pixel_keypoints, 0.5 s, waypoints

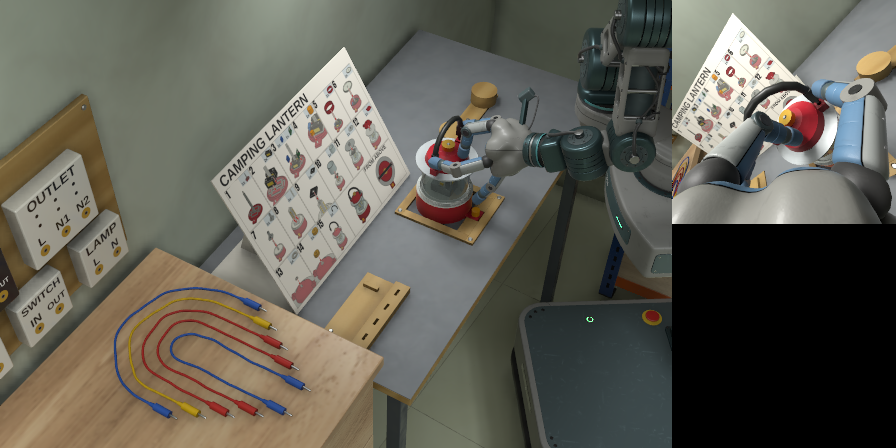R 218 -148 1784, -76 -11 64, 32 79 53, 86, tips 0 20 135, 60 0 158, 0 125 137, -60 0 158. Base. Camera 1370, -3 -68 -73

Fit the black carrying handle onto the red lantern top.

R673389502609349502623415501t500500501i485500499m500501499r515500499 B500500500
